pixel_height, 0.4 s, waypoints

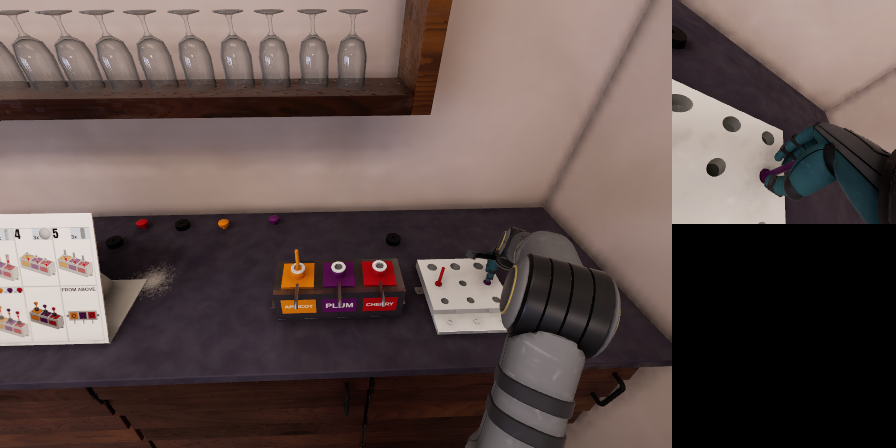R 396 599 541, 0 100 0, 46 0 89, 20, tips 13 23 104, 18 56 106, 3 56 105. Base. Camera 662, 0 63 78, 100 0 0

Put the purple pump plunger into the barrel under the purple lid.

R488275055500500500497t500502500i500496500m500498500 B500500500
